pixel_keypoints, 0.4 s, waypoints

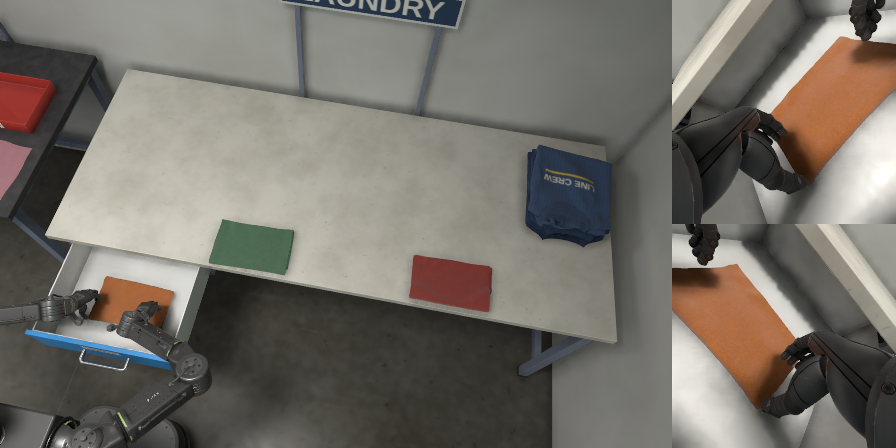R -657 333 1799, -3 57 82, 0 -82 57, 58, tips 13 4 104, 18 75 105, 3 75 105, -11 75 102, -23 74 91. L -860 297 1812, -7 55 83, -34 77 -54, 58, tips 12 -4 104, 18 -75 105, 3 -75 105, -10 -76 102, -23 -77 91. Base. Camera 2467, 2 -45 -89

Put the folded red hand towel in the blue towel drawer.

R302617495309656494315622497t500497500i500501500m500502500r500502500l500502500 L244600495248639494264607497t501502500i500498500m500497500r500498500l500499499 B500500500
